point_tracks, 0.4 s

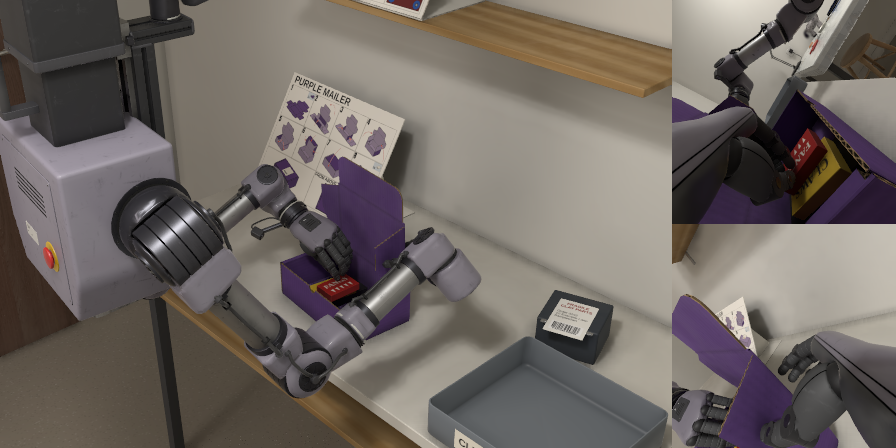R 128 63 1809, -72 11 68, 62 -34 71, 60, tips 14 8 125, 24 83 125, 5 83 125, -14 83 122, -36 84 109. L -1 103 1925, 52 79 33, -45 -8 89, 2, tips 14 -40 122, 21 -56 125, 5 -57 124, -11 -52 122, -29 -53 109. Base. Camera 1872, -2 -87 -50
0: (448.9, 249.4, 1.727)
1: (388.3, 262.3, 1.781)
2: (411.2, 247.4, 1.838)
3: (0.014, 0.008, 0.125)
4: (0.024, 0.083, 0.125)
5: (0.005, 0.083, 0.125)
6: (-0.014, 0.083, 0.122)
7: (-0.036, 0.084, 0.109)
10: (304.3, 227.2, 1.885)
11: (332.3, 271.4, 1.934)
12: (336.9, 272.7, 1.915)
13: (0.014, -0.040, 0.122)
14: (0.021, -0.056, 0.125)
15: (0.005, -0.057, 0.124)
16: (-0.011, -0.052, 0.122)
17: (-0.029, -0.053, 0.109)
base: (0.000, 0.000, 0.000)

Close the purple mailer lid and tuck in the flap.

0: (447.4, 244.3, 1.733)
1: (386.6, 256.6, 1.786)
2: (409.4, 243.1, 1.843)
3: (0.016, 0.008, 0.125)
5: (0.005, 0.082, 0.125)
10: (304.5, 229.6, 1.886)
11: (332.3, 273.9, 1.935)
12: (336.6, 275.1, 1.918)
13: (0.016, -0.041, 0.122)
14: (0.021, -0.053, 0.124)
15: (0.005, -0.057, 0.125)
16: (-0.011, -0.053, 0.122)
17: (-0.030, -0.053, 0.109)
